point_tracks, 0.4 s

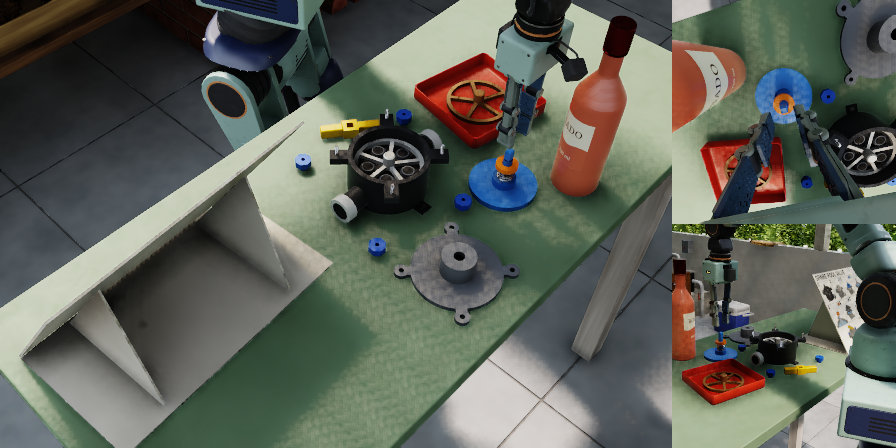R 273 -147 1246, 0 65 76, -70 54 -46, 30. Camera 992, 0 -64 -77
0: (528.6, 63.4, 1.155)
1: (524.4, 118.6, 1.258)
2: (504.8, 134.5, 1.235)

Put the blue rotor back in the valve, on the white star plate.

0: (525.1, 75.3, 1.172)
1: (521.3, 128.9, 1.274)
2: (501.9, 144.8, 1.251)
